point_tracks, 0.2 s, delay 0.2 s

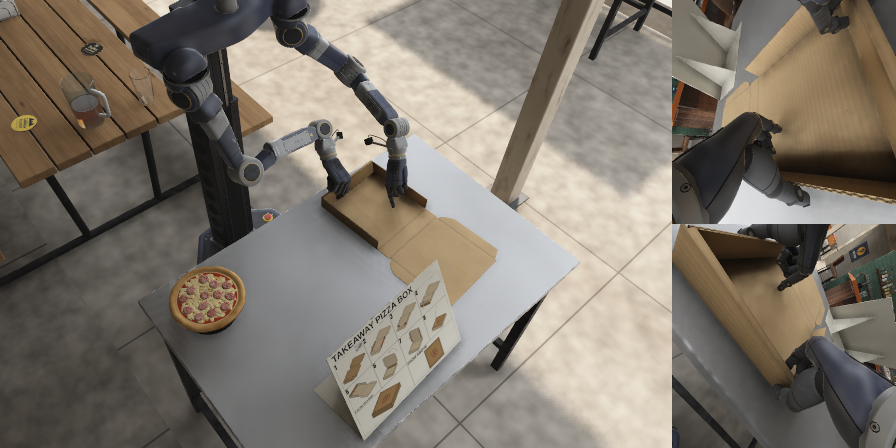R -4 -103 2008, -24 79 56, 81 48 -33, 5, tips 15 32 123, 16 61 123, 6 44 67, -10 42 59, -21 40 54. L 214 -113 2031, 27 56 78, 27 -82 50, 71, tips 18 13 122, 15 -103 124, 6 -44 74, -10 -40 66, -21 -39 60. Base. Camera 2389, 4 -62 -79
0: (342.6, 164.5, 1.941)
1: (331.0, 191.9, 2.012)
2: (336.9, 195.3, 2.004)
3: (0.015, 0.032, 0.123)
4: (0.016, 0.061, 0.123)
5: (0.006, 0.044, 0.067)
6: (-0.010, 0.042, 0.059)
7: (-0.021, 0.040, 0.054)
10: (388.9, 169.5, 1.938)
11: (398.1, 181.0, 2.054)
12: (392.6, 201.4, 2.009)
13: (0.018, 0.013, 0.122)
14: (0.015, -0.103, 0.124)
15: (0.006, -0.044, 0.074)
16: (-0.010, -0.040, 0.066)
17: (-0.021, -0.039, 0.060)
base: (0.000, 0.000, 0.000)

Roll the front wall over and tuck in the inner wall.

0: (343.0, 165.4, 1.941)
1: (332.2, 193.2, 2.012)
2: (336.9, 195.8, 2.005)
3: (0.019, 0.055, 0.114)
4: (0.018, 0.046, 0.119)
5: (0.006, 0.045, 0.065)
6: (-0.010, 0.042, 0.058)
7: (-0.022, 0.041, 0.053)
10: (388.8, 171.3, 1.944)
11: (398.0, 181.7, 2.062)
12: (392.6, 202.2, 2.019)
13: (0.018, 0.012, 0.123)
14: (0.019, -0.106, 0.123)
